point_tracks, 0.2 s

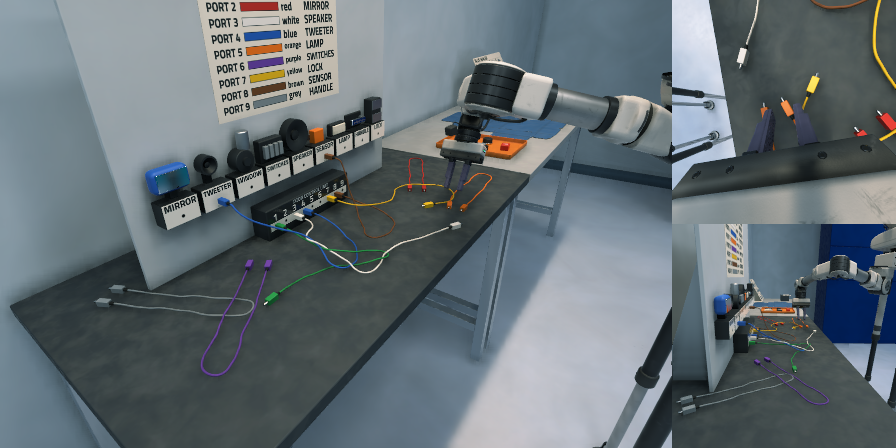R 331 -109 1099, -24 97 8, -80 -25 55, 27. Base. Camera 497, -4 -88 -47
0: (464.3, 142.3, 1.090)
1: (460.9, 185.9, 1.087)
2: (444.8, 182.7, 1.112)
base: (0.000, 0.000, 0.000)

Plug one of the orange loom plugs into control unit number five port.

0: (460.1, 145.5, 1.100)
1: (459.9, 188.8, 1.095)
2: (443.2, 186.4, 1.116)
